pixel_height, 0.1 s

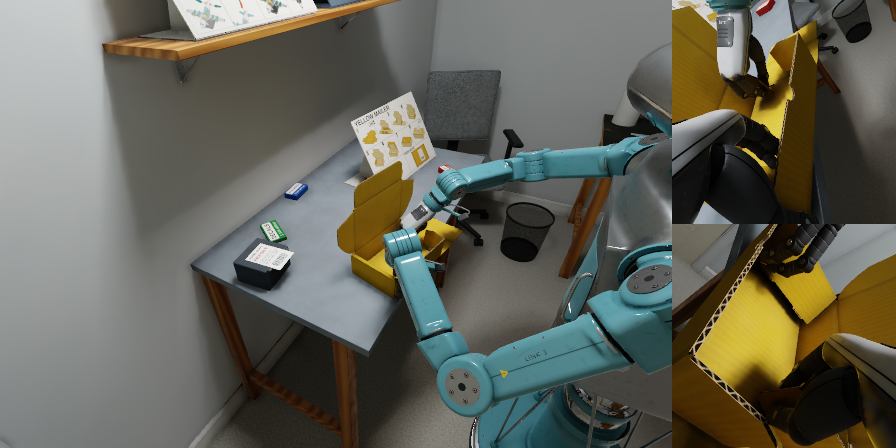R 184 711 860, -13 95 29, -90 1 -45, 0, tips 14 41 123, 19 53 123, 2 51 124. L 133 690 657, -3 100 -7, -11 -8 -99, 61, tips 15 -10 124, 21 -83 125, 4 -89 125. Base. Camera 734, -3 60 80, 100 5 0

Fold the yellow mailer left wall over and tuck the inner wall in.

R406240021500500500500t499525487i501483491m503487493 L396283041506525503496t500495499i500502500m500502500 B500500500
